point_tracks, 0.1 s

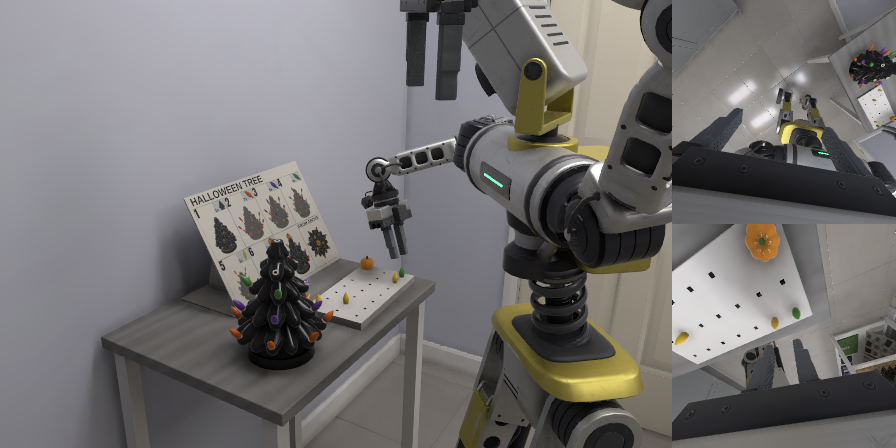R 154 69 1501, 25 96 10, 69 -25 68, 26. L 104 -158 677, 0 94 34, -14 -33 93, 110. Base. Camera 669, 0 -94 -34
0: (386.1, 203.7, 1.489)
1: (391.8, 253.4, 1.486)
2: (403.3, 248.2, 1.517)
10: (434.1, -36.5, 0.636)
11: (413.3, 74.5, 0.737)
12: (446.8, 87.9, 0.616)
base: (0.000, 0.000, 0.000)

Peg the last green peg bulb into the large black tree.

0: (389.8, 206.5, 1.516)
1: (396.0, 255.2, 1.511)
2: (407.1, 250.1, 1.543)
10: (434.2, -36.3, 0.636)
11: (413.3, 74.7, 0.737)
12: (446.8, 88.0, 0.616)
